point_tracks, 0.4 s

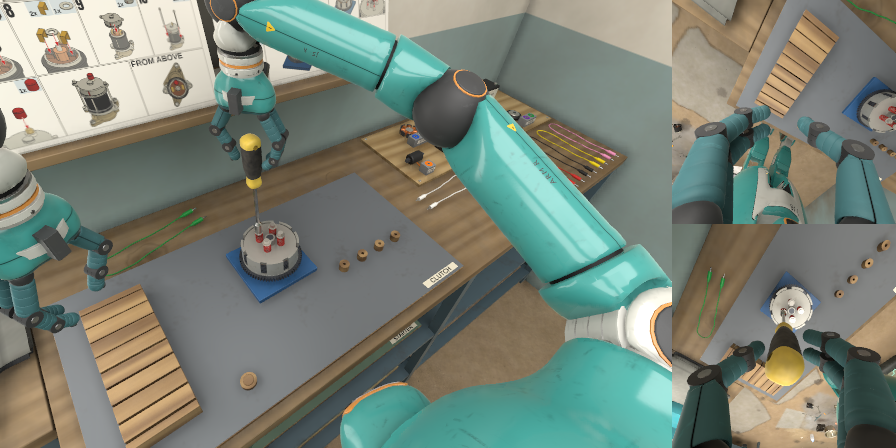R -143 -117 612, -8 68 73, 98 19 -6, 42, tips 0 -30 146, 12 29 146, -12 29 146. L -307 86 430, -9 68 73, 39 -65 66, 30, tips 0 24 145, 12 -23 147, -12 -23 147. Base. Camera 692, 9 -68 -73
0: (243.4, 86.5, 0.525)
1: (233.0, 151.0, 0.614)
2: (268.4, 157.4, 0.610)
3: (0.000, -0.030, 0.146)
4: (0.012, 0.029, 0.146)
5: (-0.012, 0.029, 0.146)
10: (22.8, 227.5, 0.343)
11: (94.0, 279.8, 0.447)
12: (58.3, 312.3, 0.414)
13: (0.000, 0.024, 0.145)
14: (0.012, -0.023, 0.147)
15: (-0.012, -0.023, 0.147)
base: (0.000, 0.000, 0.000)

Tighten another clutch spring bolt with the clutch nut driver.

0: (244.1, 87.0, 0.524)
1: (235.0, 161.9, 0.595)
2: (265.8, 148.3, 0.628)
3: (0.000, -0.030, 0.145)
4: (0.012, 0.030, 0.146)
10: (22.6, 227.7, 0.343)
11: (93.9, 280.0, 0.447)
12: (58.2, 312.5, 0.414)
14: (0.012, -0.022, 0.147)
